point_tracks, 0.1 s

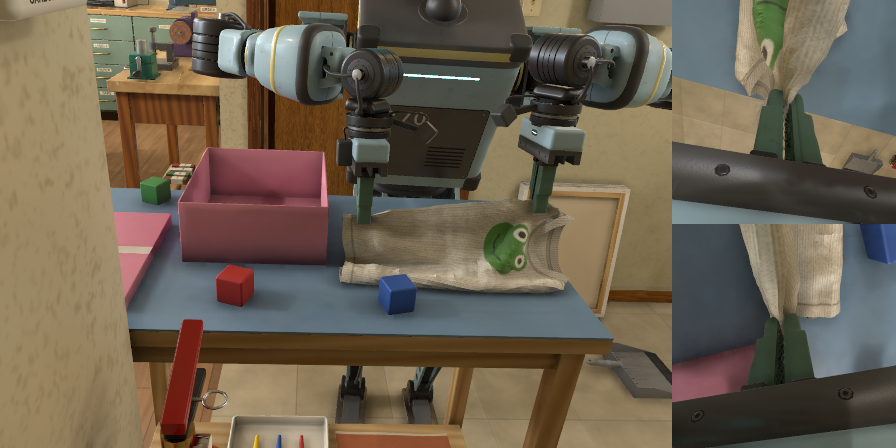R 42 -15 849, -5 95 32, 6 32 -94, 3. L 304 -31 837, -5 94 34, -6 -34 94, 4. Base. Camera 434, 5 -90 -43
0: (367.4, 135.2, 0.810)
1: (361.5, 211.2, 0.860)
2: (363.1, 215.9, 0.838)
10: (551.4, 122.7, 0.796)
11: (533.7, 199.9, 0.849)
12: (540.2, 204.9, 0.826)
base: (0.000, 0.000, 0.000)

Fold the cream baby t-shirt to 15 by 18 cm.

0: (366.0, 136.7, 0.821)
1: (360.6, 212.7, 0.866)
2: (362.4, 216.9, 0.844)
10: (545.4, 128.5, 0.814)
11: (530.4, 205.1, 0.861)
12: (535.6, 208.9, 0.842)
